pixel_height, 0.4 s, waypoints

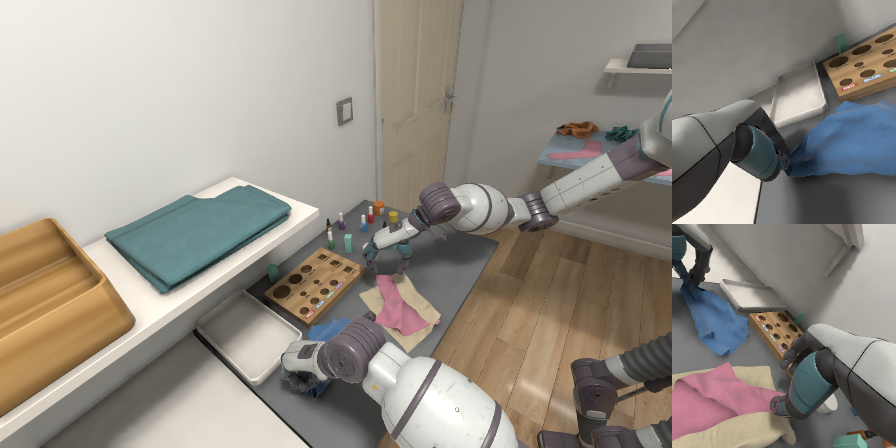R 95 647 692, -6 100 1, -98 -7 17, 53, tips 21 21 153, 30 95 155, 6 95 155. L -125 701 391, -7 100 3, 94 7 -35, 0, tips 19 -53 150, 26 -70 154, 6 -66 153. Base. Camera 755, -5 57 82, 100 9 0

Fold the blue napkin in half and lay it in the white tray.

R367283100500487500498t500500500i500500500m500499500 L308379054500500500500t507471486i504524489m501509495 B500500500
